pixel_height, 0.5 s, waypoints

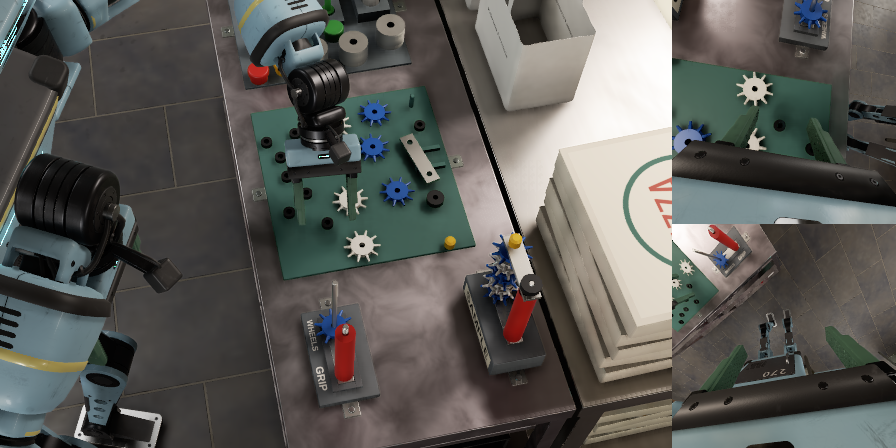R -232 930 462, 0 100 0, -21 0 -98, 110. L -9 1293 800, 6 84 -54, -99 -1 -12, 68. Base. Camera 1334, 0 86 52, 100 0 0

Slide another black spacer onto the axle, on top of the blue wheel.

R113304403 L327211038500503500500 B500500500
